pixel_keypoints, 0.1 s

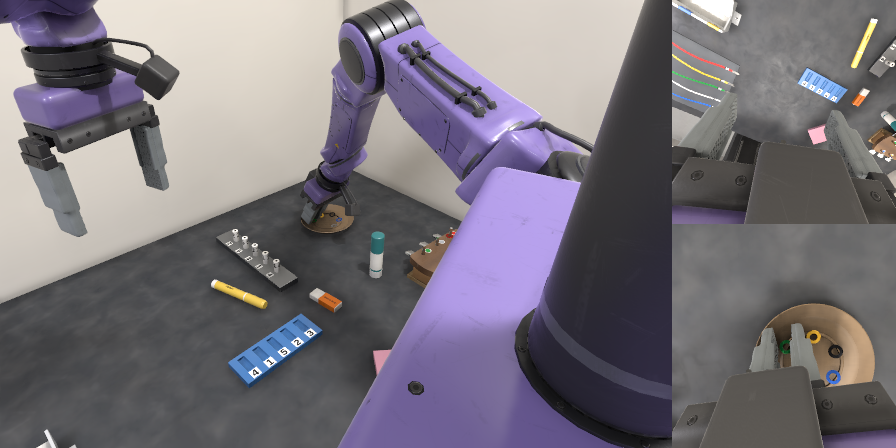R -56 -22 1013, -35 57 75, 67 -41 62, 17. L -231 -28 456, 0 84 55, 48 -48 73, 94. Base. Camera 560, 0 -84 -55

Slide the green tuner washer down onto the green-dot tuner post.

R492436500470488502480481498 L244287500
